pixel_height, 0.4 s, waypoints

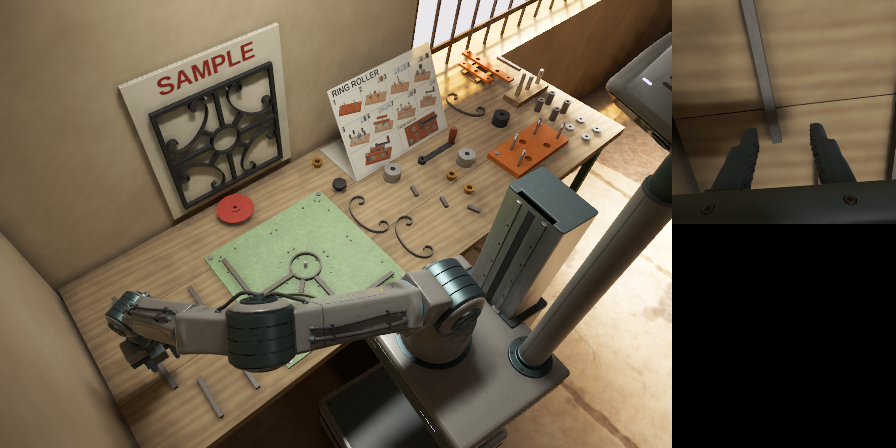R -385 1055 429, 1 100 0, 80 -1 60, 44. Base. Camera 1134, 0 79 61, 100 0 0

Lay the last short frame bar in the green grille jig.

R158363080500492501500 B500500500
